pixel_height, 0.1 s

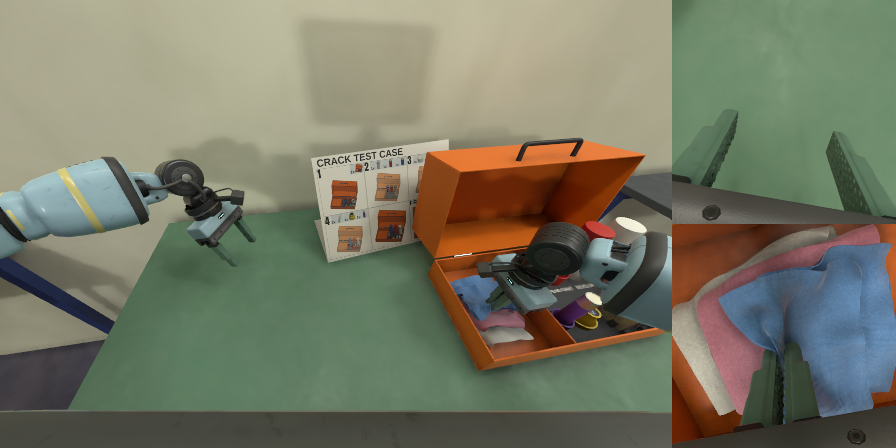R 374 504 250, -1 100 2, -16 -2 99, 4. L -234 434 358, 35 93 -10, -26 -1 -97, 70. Base. Head 0 44. Camera 549, 0 70 72, 100 0 0

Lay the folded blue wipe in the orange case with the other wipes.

R493304044500500500501 L241248115 B500500500 E500500
